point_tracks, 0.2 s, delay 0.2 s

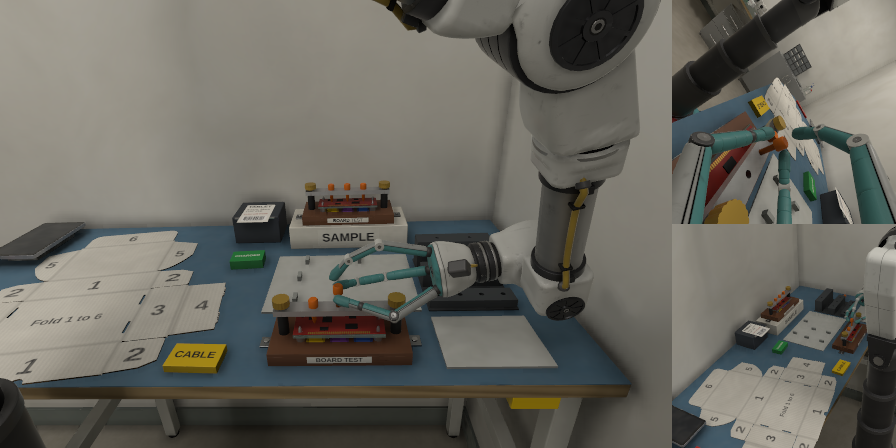R 5 97 588, -98 19 11, -9 -80 60, 26, tips 0 -20 199, 16 9 199, -17 10 200. Base. Camera 435, -4 -91 -41
0: (415.2, 272.2, 0.574)
1: (339.7, 299.1, 0.574)
2: (336.9, 272.6, 0.601)
3: (0.000, -0.020, 0.199)
4: (0.016, 0.009, 0.199)
5: (-0.017, 0.010, 0.200)
base: (0.000, 0.000, 0.000)

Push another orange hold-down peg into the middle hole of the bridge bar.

0: (418.2, 262.3, 0.568)
1: (343.3, 291.6, 0.573)
2: (340.0, 269.8, 0.595)
3: (0.000, -0.016, 0.199)
4: (0.012, 0.008, 0.199)
5: (-0.012, 0.007, 0.199)
